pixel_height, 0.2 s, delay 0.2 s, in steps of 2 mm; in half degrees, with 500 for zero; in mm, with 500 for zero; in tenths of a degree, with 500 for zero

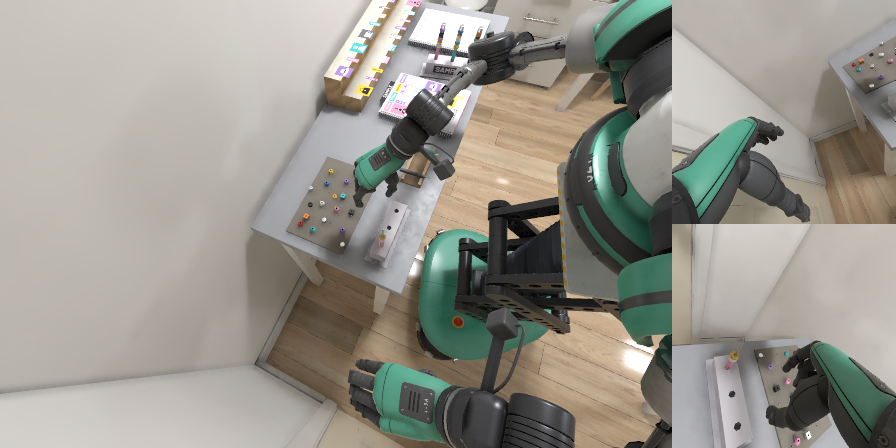R 29 604 319, 1 100 -4, -94 0 -34, 35, tips 15 14 125, 15 83 125, 7 44 74, -10 40 66, -22 39 59. L 42 521 -38, 0 100 0, 98 0 -22, 96, tips 15 12 123, 21 -106 124, 4 -106 125, -13 -107 122, -28 -104 102. Base. Camera 1537, -9 92 39, 100 10 0

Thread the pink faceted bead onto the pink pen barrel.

R370184457498492500479t500514500i500485500m500500500r500500500l501500500 L396377508 B500500500
